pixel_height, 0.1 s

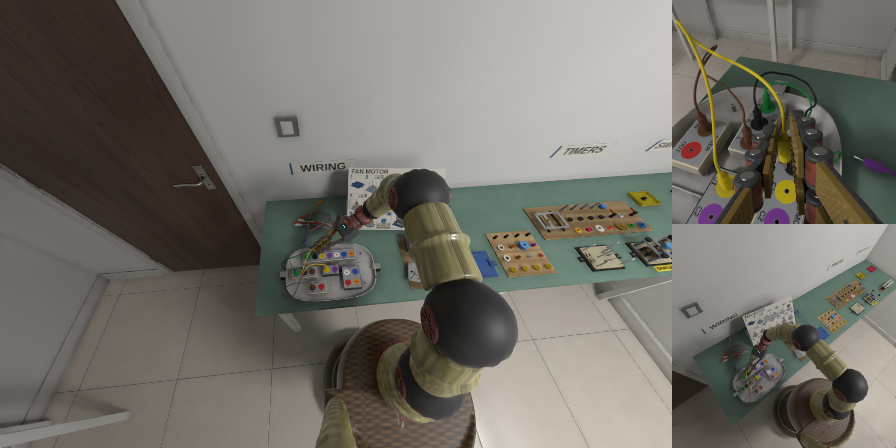R -72 821 423, -78 51 -37, -43 0 90, 11. Base. Camera 933, 0 83 55, 100 0 0

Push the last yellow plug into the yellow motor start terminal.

R318250100501500499498 B500500500
